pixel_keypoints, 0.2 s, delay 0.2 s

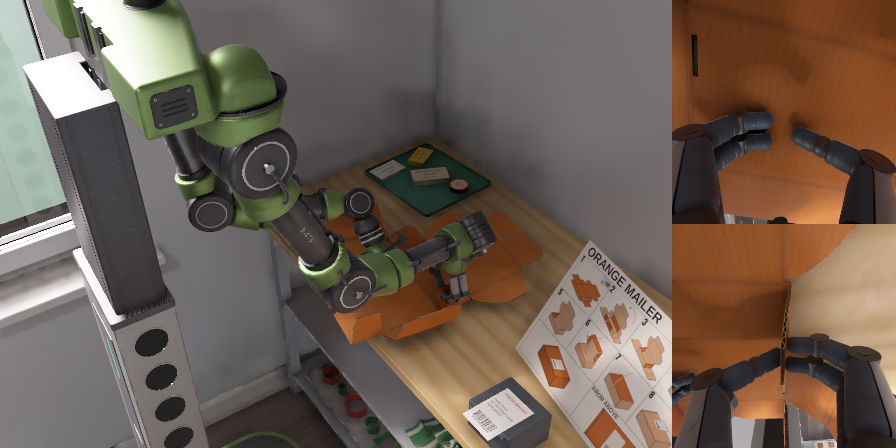R 255 167 1821, -2 83 56, 47 50 -72, 0, tips 0 -7 129, 12 11 129, -12 7 130. L 116 157 1929, 15 75 64, 49 51 -71, 17, tips 0 16 125, 12 -19 129, -12 -19 127. Base. Camera 1296, -6 -80 -60

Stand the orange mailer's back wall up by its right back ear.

R595558491590613494595621493t500517486i500483492m500487491 L540544503551604501541589504t500505504i500499501m500498503 B500500500
